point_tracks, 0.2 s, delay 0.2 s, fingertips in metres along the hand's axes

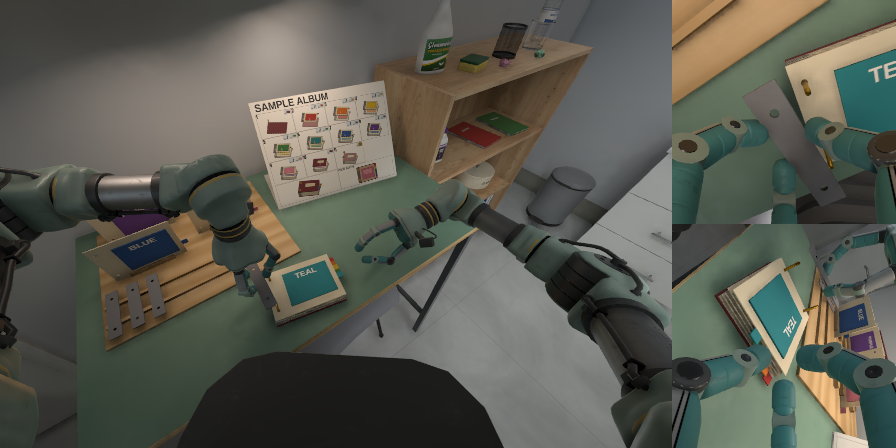R 62 60 604, -87 48 0, -48 -87 10, 22, tips 0 -19 147, 16 9 147, -16 9 147. L -169 112 543, 0 69 73, 84 -39 37, 29, tips 0 25 147, 18 -10 146, -19 -11 147. Base. Camera 558, 0 -69 -73
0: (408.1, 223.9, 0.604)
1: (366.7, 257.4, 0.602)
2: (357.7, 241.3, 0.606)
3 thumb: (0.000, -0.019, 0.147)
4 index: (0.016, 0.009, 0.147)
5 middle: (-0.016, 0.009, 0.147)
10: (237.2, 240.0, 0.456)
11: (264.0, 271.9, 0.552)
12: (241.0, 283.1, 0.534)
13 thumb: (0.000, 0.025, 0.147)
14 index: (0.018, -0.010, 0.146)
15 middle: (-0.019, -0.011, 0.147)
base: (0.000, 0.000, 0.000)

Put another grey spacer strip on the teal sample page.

3 thumb: (0.000, -0.020, 0.147)
4 index: (0.016, 0.010, 0.147)
10: (241.1, 240.5, 0.455)
11: (264.8, 275.0, 0.547)
12: (248.0, 280.7, 0.538)
13 thumb: (0.000, 0.018, 0.144)
14 index: (0.017, -0.006, 0.145)
15 middle: (-0.016, -0.005, 0.145)
